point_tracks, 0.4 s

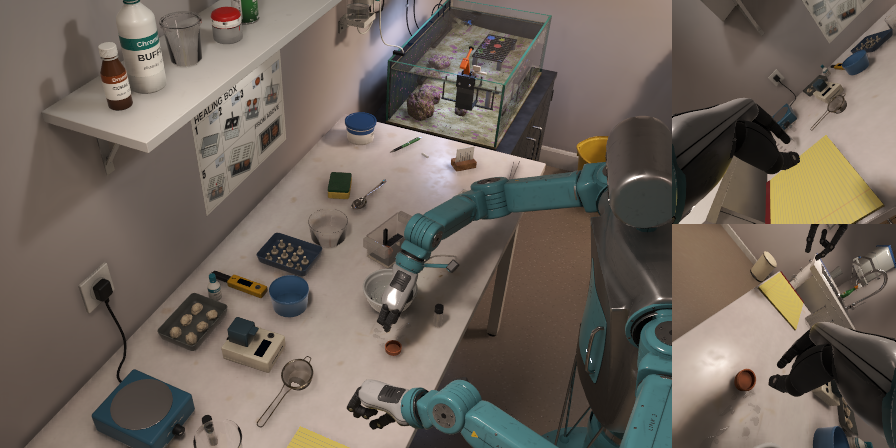R 123 223 1606, -14 74 65, -53 50 -68, 6, tips 15 31 125, 16 62 125, 6 44 74. L 55 351 1294, -27 64 72, 84 52 -15, 9, tips 15 -30 124, 15 -64 125, 7 -44 74. Base. Camera 1288, -2 -77 -63
0: (400.3, 285.4, 1.528)
1: (392.6, 318.6, 1.615)
2: (387.1, 325.6, 1.597)
3: (0.015, 0.031, 0.125)
4: (0.016, 0.062, 0.125)
5: (0.006, 0.044, 0.074)
10: (386.4, 384.9, 1.208)
11: (372.0, 421.3, 1.292)
12: (358.4, 412.3, 1.296)
13: (0.015, -0.030, 0.124)
14: (0.015, -0.064, 0.125)
15: (0.007, -0.044, 0.074)
base: (0.000, 0.000, 0.000)

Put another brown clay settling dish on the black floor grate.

0: (402.0, 300.1, 1.523)
1: (393.5, 330.4, 1.614)
2: (388.8, 338.3, 1.596)
3: (0.015, 0.032, 0.125)
4: (0.016, 0.063, 0.125)
5: (0.006, 0.043, 0.074)
10: (386.4, 384.9, 1.208)
11: (372.0, 421.2, 1.292)
12: (358.5, 412.3, 1.296)
